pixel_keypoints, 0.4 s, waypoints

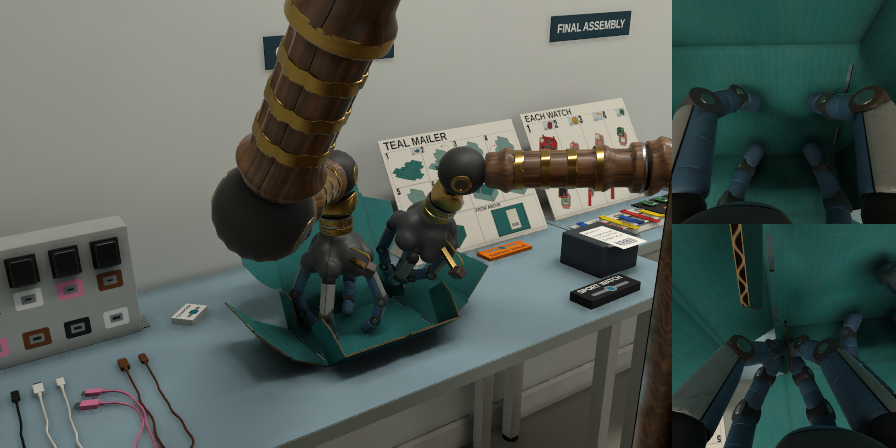R 121 100 1266, -32 67 67, -89 -46 4, 3, tips 0 -10 177, 12 3 179, 1 13 179, -12 0 177. L 7 179 1187, 4 94 34, -26 34 -90, 82, tips 0 50 179, 50 0 179, 0 -52 179, -50 1 179. Base. Camera 590, -4 -94 -34

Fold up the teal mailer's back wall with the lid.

R583519503564584501556578501t500517489i470497479m499470480r525500483 L500555503494666498508625505t500508500i508496501m497495500r490501500 B500500500
